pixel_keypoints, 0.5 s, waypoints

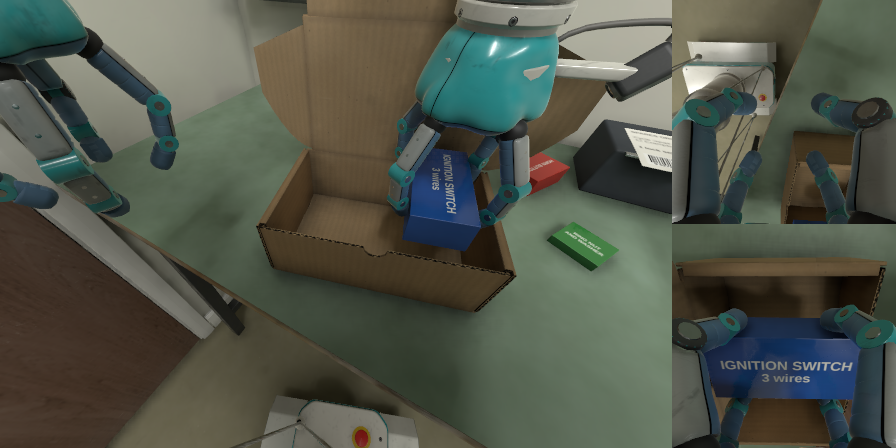R 101 -36 241, 1 66 75, -86 39 -33, 76, tips 0 -45 123, 45 0 123, 0 44 123, -44 0 123. L -173 -39 182, -3 65 76, -61 -61 50, 60, tips 0 37 123, 37 0 123, 0 -37 123, -37 0 123. Base. Head 8 48. Camera 1060, 0 -67 -74

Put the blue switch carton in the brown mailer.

R617376805606492682554533723t500512498i482500497m500482497r517500497 L097091500261383506276469493t500500500i500500500m500500500r500500500 B500500500 E500500
